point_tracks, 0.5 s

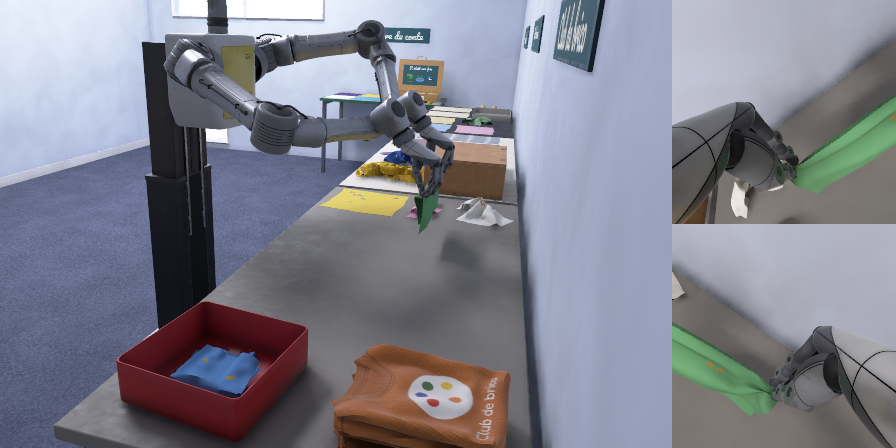R 249 -92 1508, -1 95 32, 95 11 -31, 0, tips 17 43 135, 27 55 136, 6 57 136, -11 51 131. L 327 -164 1723, -1 95 32, -95 -12 30, 0, tips 17 -40 134, 26 -52 135, 4 -51 135, -11 -51 131. Base. Camera 586, 3 -94 -33
0: (427.2, 147.5, 1.469)
1: (420.8, 189.8, 1.511)
2: (427.9, 190.5, 1.505)
3: (0.017, 0.043, 0.135)
4: (0.027, 0.055, 0.136)
5: (0.006, 0.057, 0.136)
6: (-0.011, 0.051, 0.131)
10: (440.2, 133.9, 1.685)
11: (434.2, 171.3, 1.726)
12: (440.5, 171.8, 1.720)
13: (0.017, -0.040, 0.134)
14: (0.026, -0.052, 0.135)
15: (0.004, -0.051, 0.135)
16: (-0.011, -0.051, 0.131)
base: (0.000, 0.000, 0.000)

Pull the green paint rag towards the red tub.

0: (426.3, 147.0, 1.470)
1: (419.7, 189.3, 1.511)
2: (426.8, 190.0, 1.505)
3: (0.021, 0.077, 0.119)
4: (0.020, 0.036, 0.127)
5: (0.006, 0.046, 0.130)
10: (439.6, 133.2, 1.685)
11: (433.4, 170.6, 1.727)
12: (439.7, 171.1, 1.721)
13: (0.021, -0.074, 0.118)
14: (0.019, -0.034, 0.126)
15: (0.005, -0.043, 0.130)
16: (-0.011, -0.052, 0.131)
